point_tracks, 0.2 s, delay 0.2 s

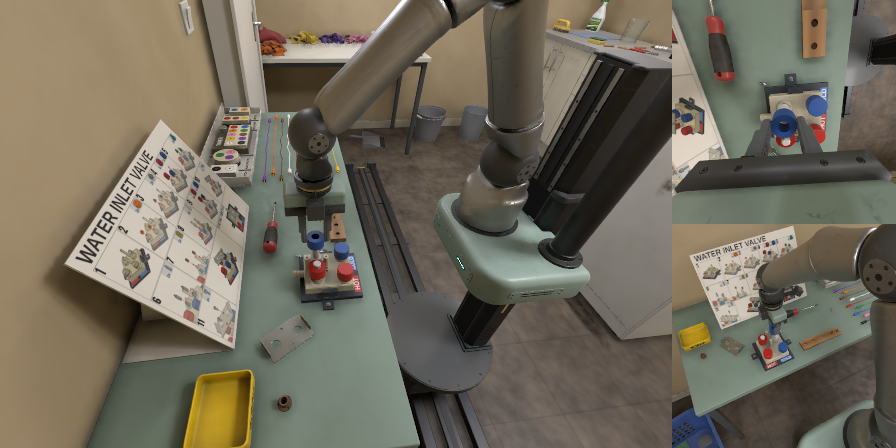R -43 23 638, -2 74 67, 99 -7 11, 35. Base. Camera 1379, 3 -74 -67
0: (313.0, 186.2, 0.557)
1: (300.9, 234.8, 0.635)
2: (327.6, 233.0, 0.641)
base: (0.000, 0.000, 0.000)

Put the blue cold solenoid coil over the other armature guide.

0: (312.7, 187.6, 0.560)
1: (301.9, 235.8, 0.637)
2: (326.0, 234.1, 0.643)
